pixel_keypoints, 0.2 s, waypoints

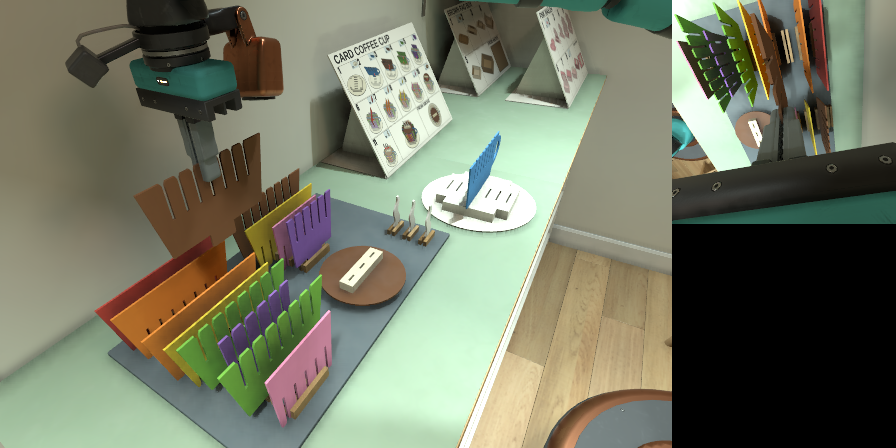R -153 -66 474, 5 82 57, -83 -29 48, 2. Camera 462, -5 -82 -57

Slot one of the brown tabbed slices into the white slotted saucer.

R411235581433388573422384567
